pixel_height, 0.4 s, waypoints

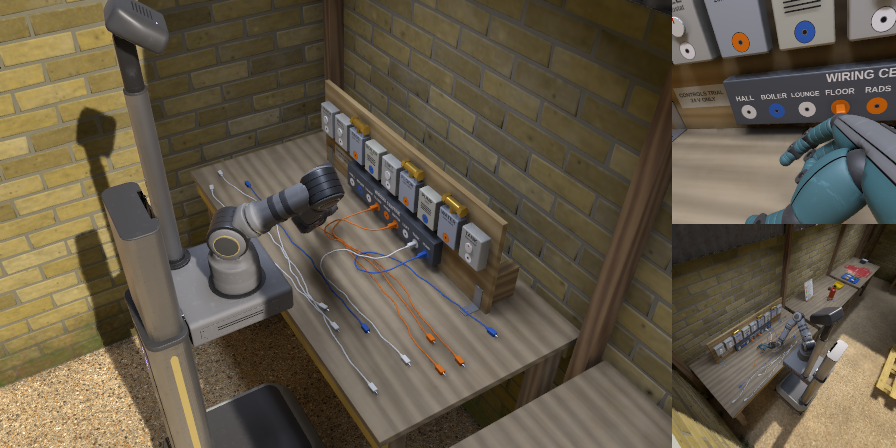R -60 1234 1605, -30 58 75, 93 1 36, 33, tips 12 8 104, 13 71 105, 5 36 62. Base. Camera 1318, -1 63 78, 100 1 0

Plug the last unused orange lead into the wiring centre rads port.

R305210038502448500501t500499500i500500499m500500500 B500500500
